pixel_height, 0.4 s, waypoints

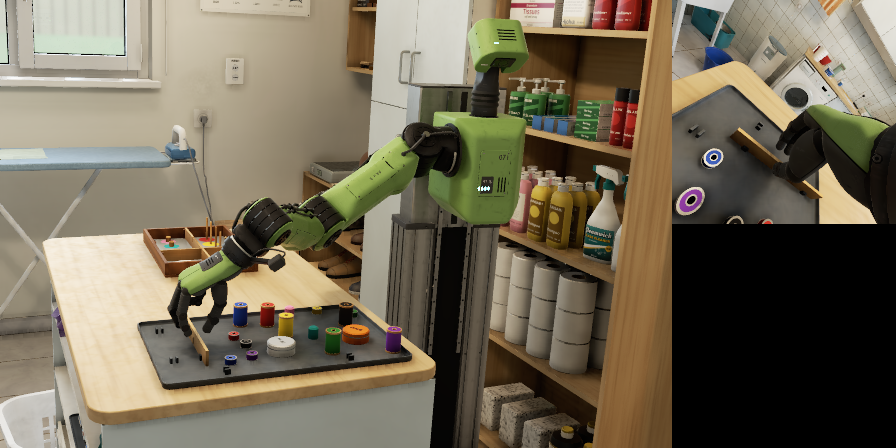R -218 527 1354, -13 98 16, -92 -7 -38, 20, tips 15 29 125, 23 64 126, 6 64 126, -10 40 66. Base. Camera 574, 1 24 97, 100 -5 0

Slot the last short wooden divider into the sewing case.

R196334031499500500500t500500500i500500500m500500500r500500500 B500500500
